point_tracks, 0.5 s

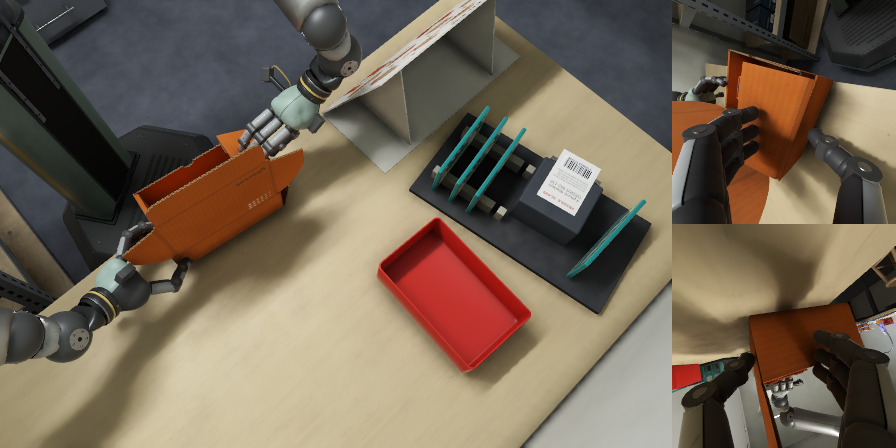R -310 47 1007, 43 -53 73, -79 -61 3, 68, tips 0 -43 145, 23 41 147, 0 42 147, -23 41 147. L -136 -137 1045, -61 64 47, 43 -22 87, 56, tips 0 37 145, 23 -36 146, 0 -37 147, -23 -37 147. Base. Camera 1838, -1 -35 -94
0: (117.6, 289.6, 0.919)
1: (183.8, 263.6, 1.006)
2: (145.8, 234.2, 1.008)
3: (0.000, -0.043, 0.145)
4: (0.023, 0.041, 0.147)
5: (0.000, 0.042, 0.147)
6: (-0.023, 0.041, 0.147)
10: (299.9, 103.6, 0.989)
11: (273.7, 148.5, 1.078)
12: (251.7, 152.9, 1.012)
13: (0.000, 0.037, 0.145)
14: (0.023, -0.036, 0.146)
15: (0.000, -0.037, 0.147)
16: (-0.023, -0.037, 0.147)
base: (0.000, 0.000, 0.000)

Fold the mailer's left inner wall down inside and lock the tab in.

0: (118.1, 289.0, 0.925)
1: (181.2, 262.4, 1.013)
2: (150.3, 238.0, 1.016)
4: (0.023, 0.041, 0.146)
5: (0.000, 0.033, 0.146)
6: (-0.023, 0.039, 0.147)
10: (276.0, 116.5, 0.963)
11: (266.0, 157.9, 1.069)
12: (236.7, 165.9, 1.019)
13: (0.000, 0.036, 0.144)
14: (0.023, -0.034, 0.147)
15: (0.000, -0.034, 0.147)
16: (-0.023, -0.034, 0.147)
